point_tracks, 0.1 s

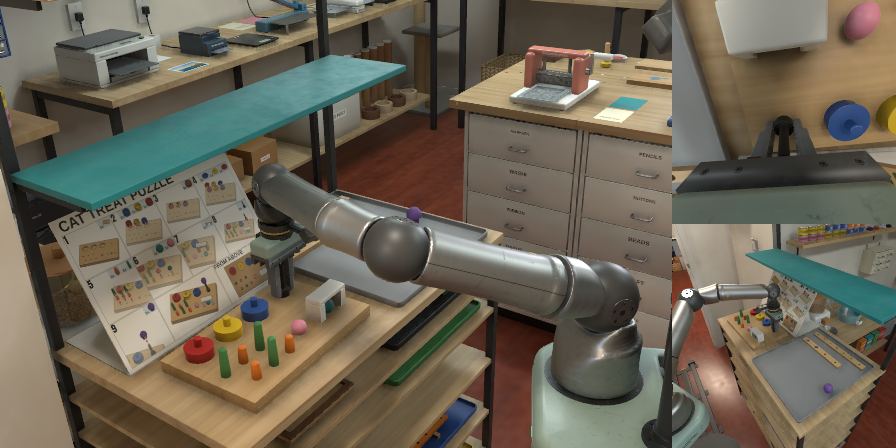R -106 125 1540, 5 89 45, -60 38 -70, 26. Base. Camera 832, -5 -89 -44
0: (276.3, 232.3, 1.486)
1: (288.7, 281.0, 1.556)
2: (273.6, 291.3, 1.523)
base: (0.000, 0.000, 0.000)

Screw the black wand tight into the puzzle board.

0: (276.1, 231.8, 1.485)
1: (285.1, 283.7, 1.545)
2: (277.2, 287.7, 1.533)
